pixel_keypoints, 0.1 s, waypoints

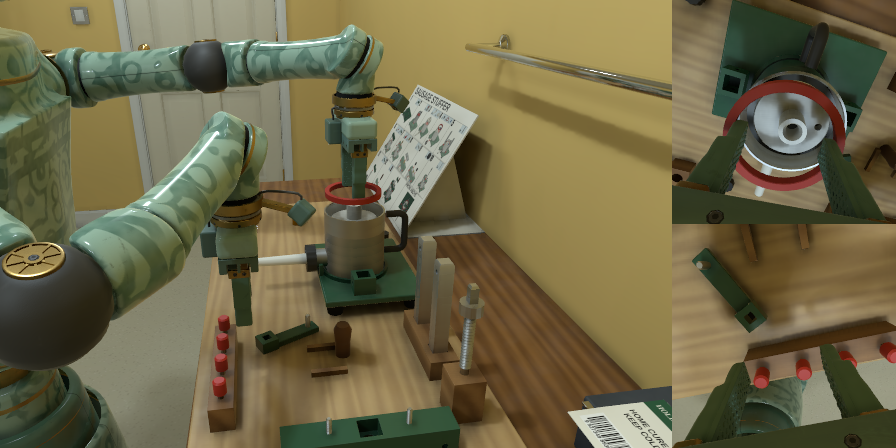R -123 105 703, 1 92 40, 16 39 -91, 59. L 29 -65 888, 0 91 40, 22 39 -89, 59. Base. Camera 485, -1 -92 -39

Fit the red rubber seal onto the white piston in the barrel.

R399492500407593500408639501 L518350499524468495511443501 B500500500
